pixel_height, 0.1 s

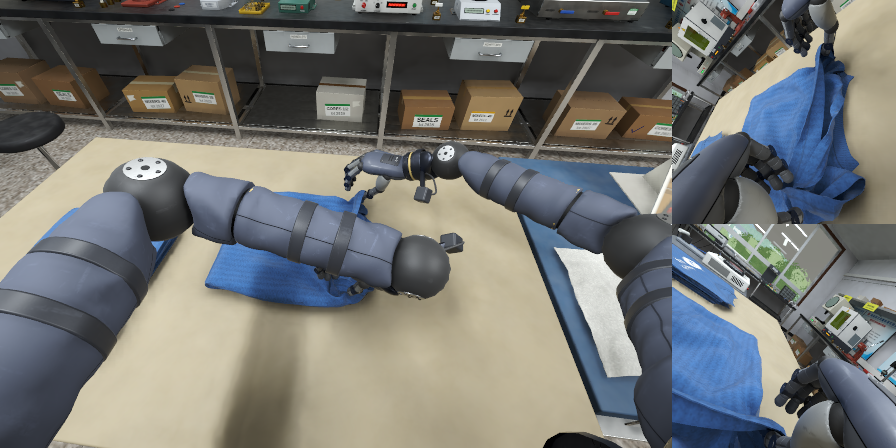R 51 478 529, -41 89 17, -82 -45 35, 27, tips 15 26 124, 21 68 125, 4 68 125, -12 68 122, -28 70 109. L 18 477 281, -18 98 -3, 50 7 -86, 26, tips 15 -26 124, 21 -67 125, 4 -67 125, -12 -68 121, -27 -70 109. Base. Head -7 49. Camera 548, 0 75 66, 100 0 0

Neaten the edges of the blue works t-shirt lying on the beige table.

R358186079498496494501t500500500i500500500m500500500r500500500l500500500 L346276079502495497501t500500500i500500500m500500500r500500500l500500500 B500500500 E500500
